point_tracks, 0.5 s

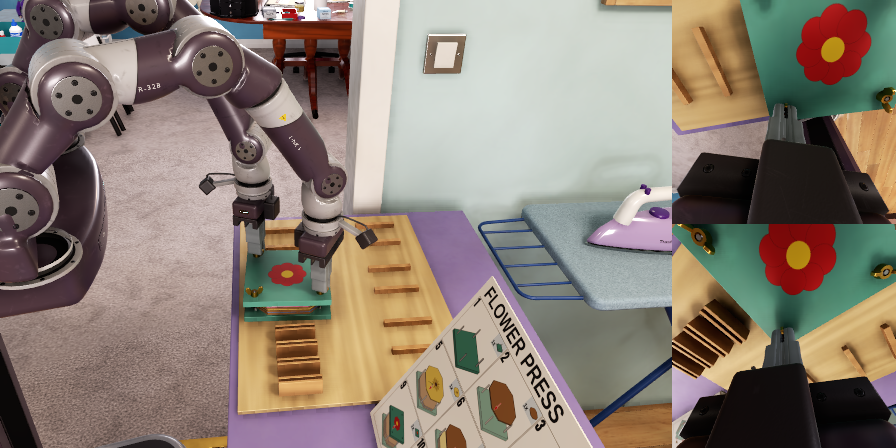R -27 107 1053, -3 84 55, 35 -50 79, 2. L -158 44 1143, -3 84 54, -26 51 -82, 2. Base. Camera 739, 4 -84 -54
0: (321.2, 227.1, 0.987)
1: (317.6, 285.6, 1.044)
2: (322.2, 278.5, 1.062)
10: (252.7, 192.5, 1.078)
11: (253.1, 248.4, 1.134)
12: (257.3, 242.3, 1.152)
base: (0.000, 0.000, 0.000)

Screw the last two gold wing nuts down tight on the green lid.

0: (320.6, 226.8, 0.988)
1: (314.4, 281.7, 1.053)
2: (325.3, 281.8, 1.054)
10: (252.3, 193.1, 1.078)
11: (250.2, 245.9, 1.142)
12: (260.4, 245.5, 1.144)
